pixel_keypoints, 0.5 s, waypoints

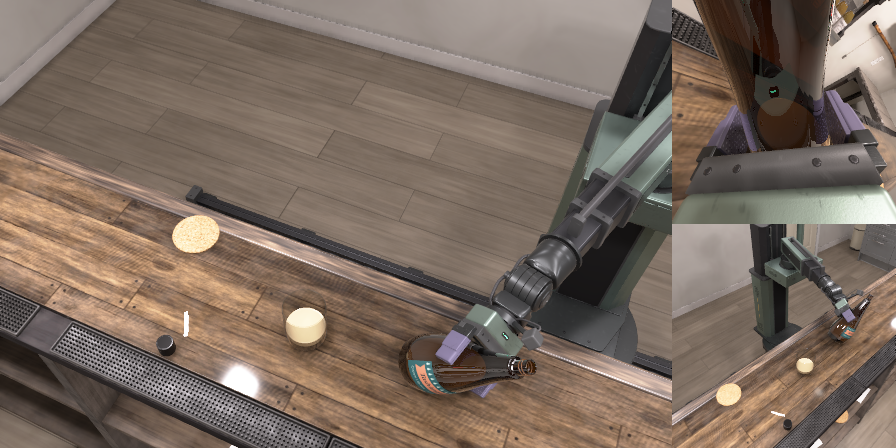R 212 245 1126, -65 73 -21, -61 -66 -43, 87. Camera 2129, -1 -61 -79

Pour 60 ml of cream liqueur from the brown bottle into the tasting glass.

R623579538583668548560616546
